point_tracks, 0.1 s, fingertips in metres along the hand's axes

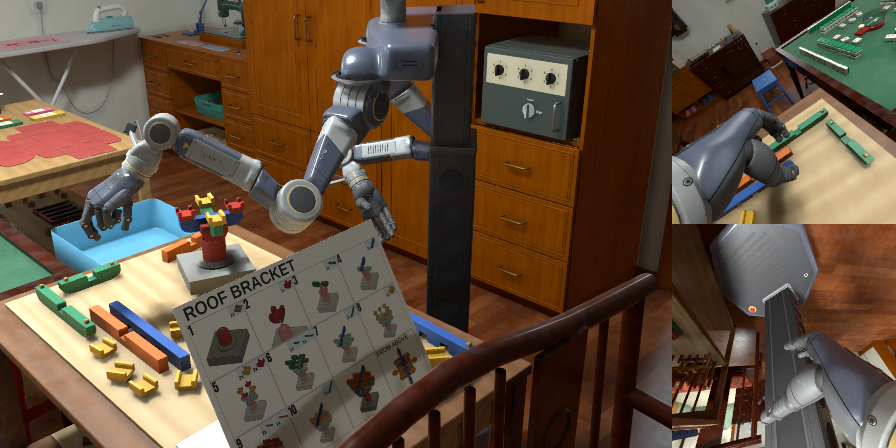R 111 -2 2112, 27 49 -83, 37 74 56, 96, tips 15 -12 123, 21 106 124, 4 106 125, -13 107 122, -28 104 102. L -462 9 1564, -10 82 56, 83 -25 50, 45, tips 15 -17 125, 23 -76 125, 6 -77 126, -10 -41 66, -21 -39 60. Base. Camera 1606, -3 -92 -40
0: (362.2, 201.9, 2.211)
1: (367.9, 206.6, 2.079)
2: (382.3, 237.7, 2.144)
3 thumb: (0.015, -0.012, 0.123)
4 index: (0.021, 0.106, 0.124)
5 middle: (0.004, 0.106, 0.125)
6 ring: (-0.013, 0.107, 0.122)
7 little: (-0.028, 0.104, 0.102)
10: (104.7, 177.0, 1.496)
11: (124.3, 223.4, 1.580)
12: (93.2, 231.3, 1.547)
13 thumb: (0.015, -0.017, 0.125)
14 index: (0.023, -0.076, 0.125)
15 middle: (0.006, -0.077, 0.126)
16 ring: (-0.010, -0.041, 0.066)
17 little: (-0.021, -0.039, 0.060)
base: (0.000, 0.000, 0.000)

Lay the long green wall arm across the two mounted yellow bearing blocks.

0: (362.2, 201.9, 2.211)
1: (367.8, 206.6, 2.079)
2: (382.3, 237.7, 2.144)
10: (84.7, 206.2, 1.480)
11: (102.3, 249.7, 1.569)
12: (71.4, 258.9, 1.532)
16 ring: (-0.010, -0.041, 0.065)
17 little: (-0.021, -0.039, 0.059)
